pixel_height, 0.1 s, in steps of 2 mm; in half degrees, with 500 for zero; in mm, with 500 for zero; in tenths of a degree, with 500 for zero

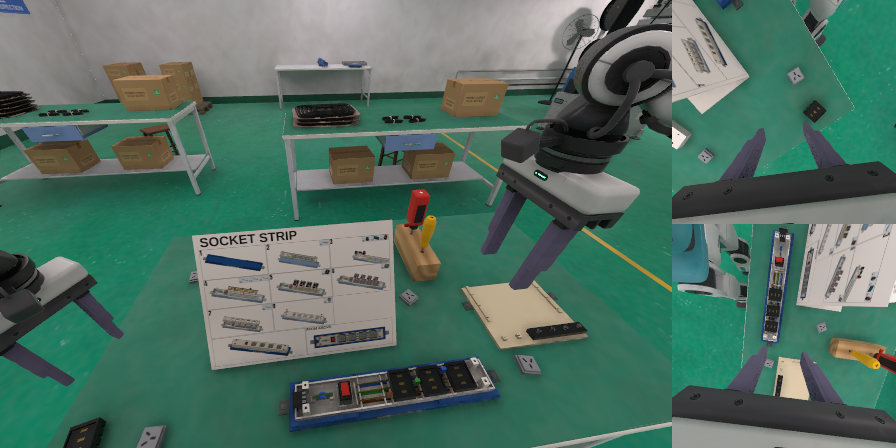R 263 283 267, 0 100 0, -13 0 99, 61. L -418 429 198, 0 100 0, -34 0 -94, 69. Base. Camera 1391, 0 61 79, 100 0 0

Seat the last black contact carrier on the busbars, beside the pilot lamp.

R504262554500500500500 L083373466500468500500
